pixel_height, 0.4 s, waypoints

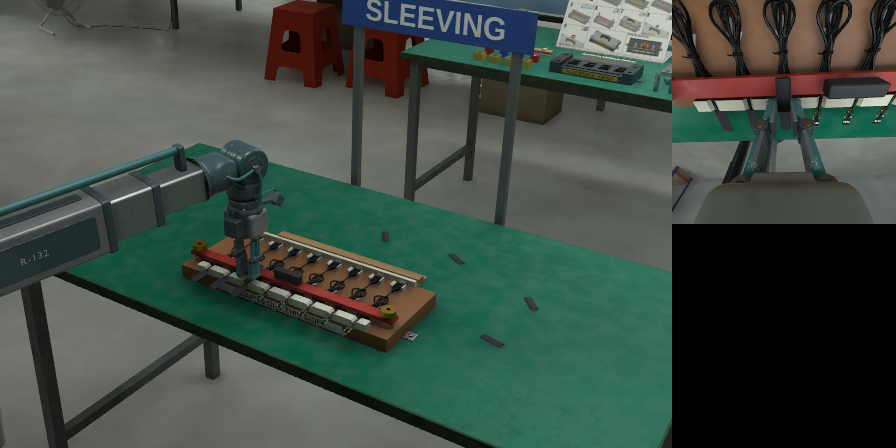R -164 837 1462, 0 100 0, 84 0 -55, 16. Base. Camera 903, 0 45 89, 100 -1 0

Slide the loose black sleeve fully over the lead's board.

R239290066500500500497
